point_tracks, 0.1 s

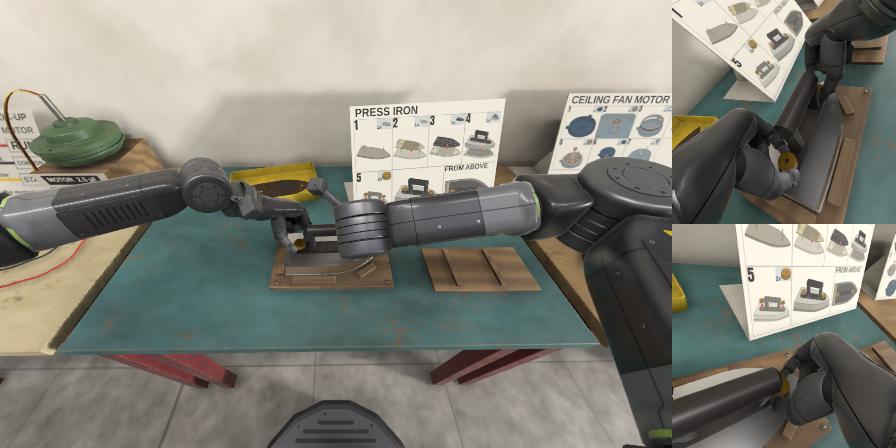R 52 38 518, -22 50 84, 68 -53 50, 10, tips 14 30 124, 15 65 125, 7 44 65, -9 41 58, -21 41 52. L -84 42 514, 21 80 56, -69 53 -49, 9, tips 16 -30 124, 16 -65 125, 7 -44 64, -10 -41 58, -22 -40 52. Base. Head 0 37. Camera 479, 0 -68 -73
0: (377.9, 211.4, 0.417)
1: (353.8, 243.6, 0.511)
2: (362.0, 236.2, 0.525)
3: (0.014, 0.030, 0.124)
4: (0.015, 0.065, 0.125)
5: (0.007, 0.044, 0.065)
6: (-0.009, 0.041, 0.058)
7: (-0.021, 0.041, 0.052)
10: (279.4, 195.6, 0.446)
11: (293.0, 245.4, 0.507)
12: (302.9, 238.1, 0.521)
13: (0.016, -0.030, 0.124)
14: (0.016, -0.065, 0.125)
15: (0.007, -0.044, 0.064)
16: (-0.010, -0.041, 0.058)
17: (-0.022, -0.040, 0.052)
base: (0.000, 0.000, 0.000)
head: (0.000, 0.649)

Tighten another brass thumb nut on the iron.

0: (377.3, 211.2, 0.418)
1: (353.6, 243.5, 0.511)
2: (362.6, 236.0, 0.526)
3: (0.015, 0.028, 0.124)
5: (0.007, 0.044, 0.066)
6: (-0.009, 0.040, 0.058)
7: (-0.021, 0.040, 0.053)
10: (280.3, 195.2, 0.448)
11: (292.9, 245.2, 0.507)
12: (303.4, 237.9, 0.522)
14: (0.015, -0.066, 0.125)
15: (0.007, -0.044, 0.065)
16: (-0.010, -0.040, 0.058)
17: (-0.021, -0.040, 0.053)
